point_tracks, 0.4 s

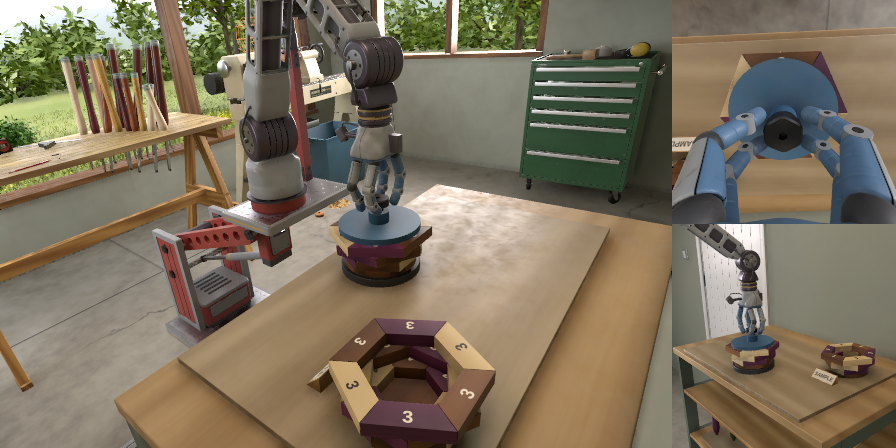R 80 -44 806, 8 89 44, 65 -38 66, 38, tips 19 -27 147, 18 27 147, -18 27 146, -18 -27 146. Base. Camera 472, -8 -90 -43
0: (374.6, 138.7, 0.753)
1: (367.6, 205.6, 0.787)
2: (385.4, 195.1, 0.826)
3: (0.019, -0.027, 0.147)
4: (0.018, 0.027, 0.147)
5: (-0.018, 0.027, 0.146)
6: (-0.018, -0.027, 0.146)
base: (0.000, 0.000, 0.000)

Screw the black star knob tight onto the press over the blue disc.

0: (374.3, 139.1, 0.753)
1: (382.1, 206.3, 0.780)
2: (371.4, 195.4, 0.831)
5: (-0.018, 0.028, 0.146)
